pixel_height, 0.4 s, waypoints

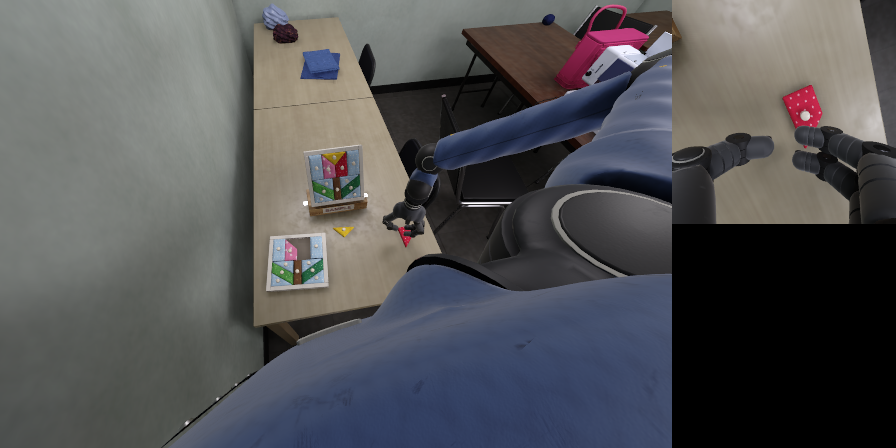R 256 865 508, -1 100 0, 97 0 -24, 20, tips 0 -22 158, 15 20 160, -15 20 160. Base. Head -30 58. Camera 929, 0 85 53, 100 0 0

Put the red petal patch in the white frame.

R407229062500504500499t500500500i500498500m500500499 B500500500
